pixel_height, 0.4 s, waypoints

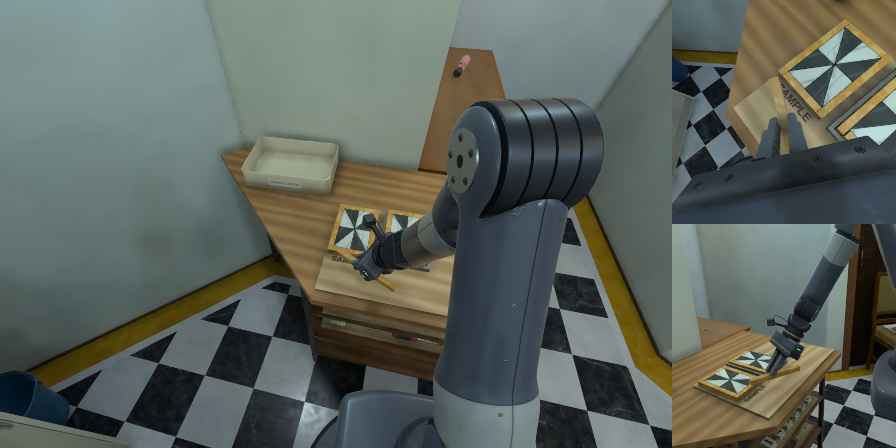R 60 657 444, -39 82 42, 61 -11 78, 14. Base. Camera 750, 0 76 65, 100 0 0

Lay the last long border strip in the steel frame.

R389241098507551496493 B500500500
